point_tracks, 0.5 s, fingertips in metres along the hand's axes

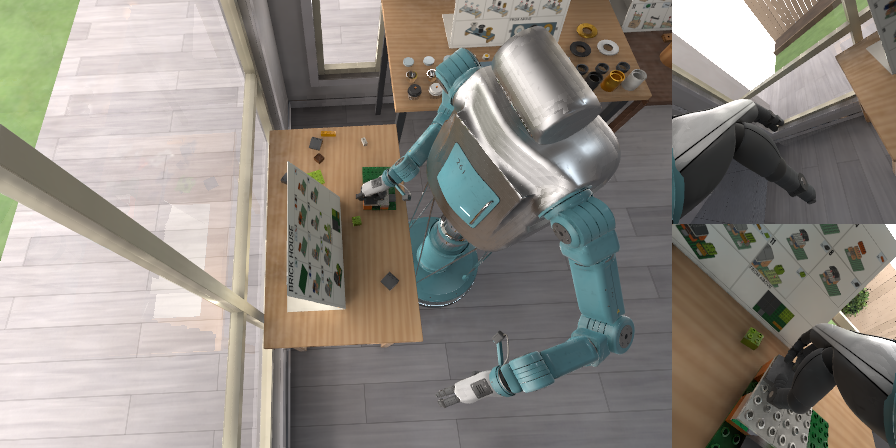R 131 -91 1406, 1 38 92, -100 5 -1, 12, tips 17 29 103, 17 68 106, 6 43 74. L 319 418 957, 2 37 93, 89 -43 15, 96, tips 15 12 123, 21 -106 124, 4 -106 125. Base. Camera 1332, -2 -37 -93
0: (372.3, 183.9, 1.295)
1: (373.7, 198.8, 1.406)
2: (365.4, 199.2, 1.406)
3 thumb: (0.017, 0.029, 0.103)
4 index: (0.017, 0.068, 0.106)
5 middle: (0.006, 0.043, 0.074)
10: (473.6, 386.6, 0.846)
11: (477.3, 373.9, 0.966)
12: (439.5, 396.0, 0.948)
13 thumb: (0.015, 0.012, 0.123)
14 index: (0.021, -0.106, 0.124)
15 middle: (0.004, -0.106, 0.125)
base: (0.000, 0.000, 0.000)

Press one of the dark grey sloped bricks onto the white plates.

0: (371.5, 183.2, 1.296)
1: (372.5, 198.0, 1.407)
2: (366.0, 198.3, 1.407)
3 thumb: (0.018, 0.033, 0.104)
4 index: (0.018, 0.062, 0.105)
5 middle: (0.006, 0.043, 0.068)
10: (473.0, 386.2, 0.845)
11: (476.8, 373.6, 0.965)
12: (439.0, 395.7, 0.948)
